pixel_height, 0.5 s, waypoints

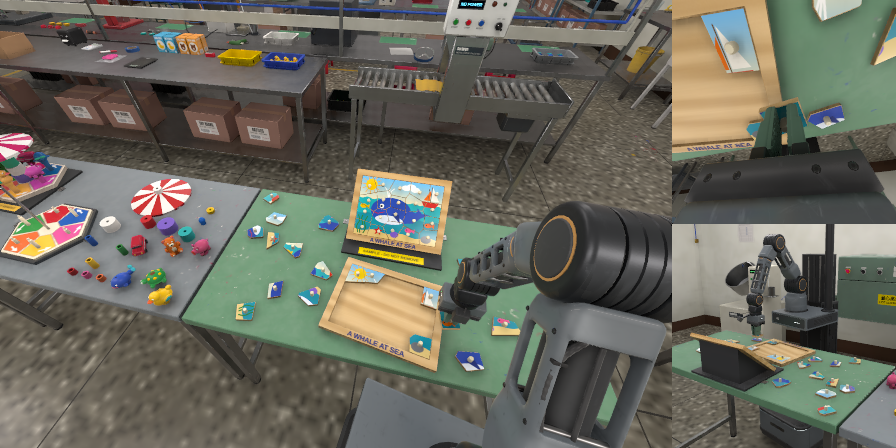R 303 693 314, 0 100 0, 95 0 -31, 11. Base. Camera 776, 0 74 68, 100 0 0

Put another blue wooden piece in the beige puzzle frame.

R427318063500528501489 B500500500
